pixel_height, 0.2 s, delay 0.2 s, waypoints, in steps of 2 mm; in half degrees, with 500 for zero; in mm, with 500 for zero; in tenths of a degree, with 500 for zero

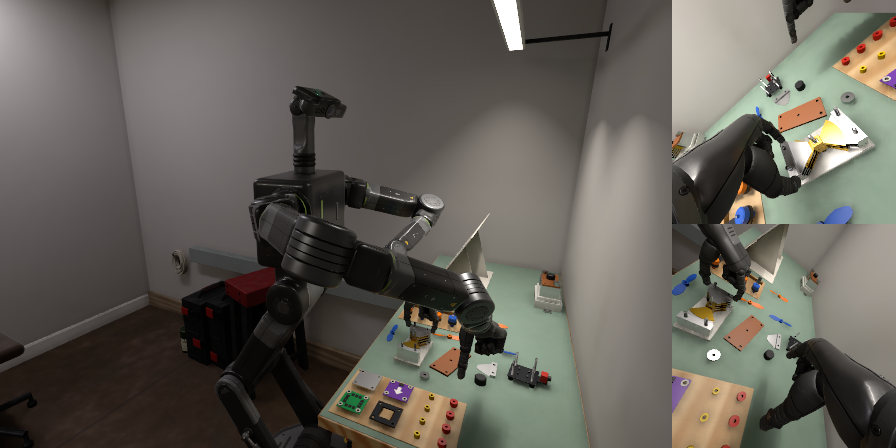R 300 491 689, 0 100 1, 67 0 74, 67, tips 17 -9 124, 15 103 124, 6 44 74, -10 40 66, -21 39 59. L 246 553 942, 0 100 0, -86 0 50, 36, tips 15 -12 125, 15 -83 126, 6 -44 67, -10 -41 59, -22 -41 54. Base. Camera 1463, 0 25 97, 100 0 0

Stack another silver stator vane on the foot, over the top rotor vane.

R474360483500502500493t499507500i500495501m500500500r500500500l500500500 L420325455500501500487t500498500i501502500m500500500r501500501l501501501 B500500500
